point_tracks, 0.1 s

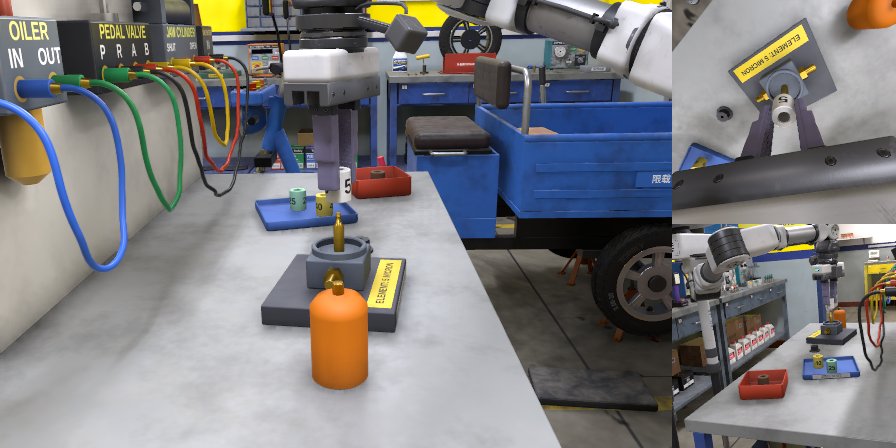R 1 -49 617, 3 96 28, -47 26 -84, 25. Camera 266, -2 -96 -29
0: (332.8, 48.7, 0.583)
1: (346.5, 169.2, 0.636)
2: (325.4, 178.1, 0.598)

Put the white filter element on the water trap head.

0: (333.7, 53.4, 0.583)
1: (345.9, 174.3, 0.633)
2: (326.8, 182.2, 0.600)
